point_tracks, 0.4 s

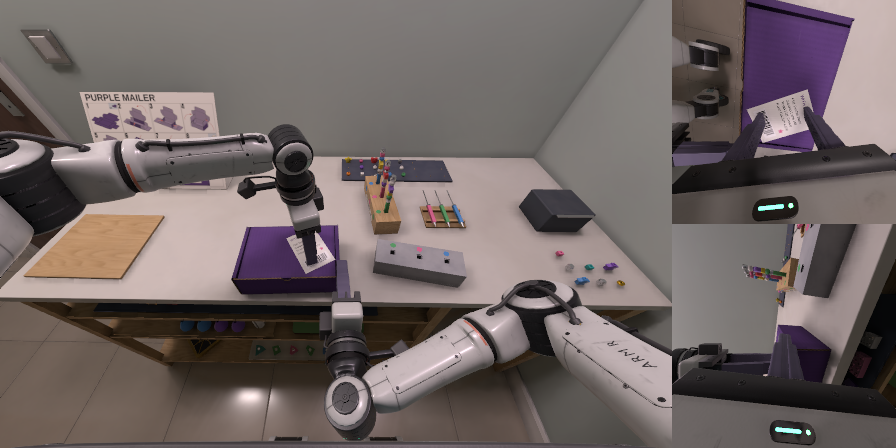R 13 95 532, -3 -58 81, -1 81 58, 0. L -69 51 572, 1 64 77, -34 -72 61, 72. Base. Head 0 48. Camera 1325, 0 -67 -74
0: (343.9, 314.1, 0.435)
1: (341.0, 262.6, 0.526)
2: (340.7, 269.0, 0.538)
10: (299.8, 210.1, 0.480)
11: (301.2, 230.2, 0.600)
12: (311.5, 260.4, 0.544)
base: (0.000, 0.000, 0.000)
head: (0.001, 0.839)

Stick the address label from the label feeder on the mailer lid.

0: (344.2, 314.8, 0.440)
1: (341.3, 264.8, 0.534)
2: (341.2, 271.4, 0.545)
10: (298.4, 205.6, 0.471)
11: (293.3, 226.3, 0.592)
12: (316.1, 257.9, 0.534)
head: (-0.001, 0.838)
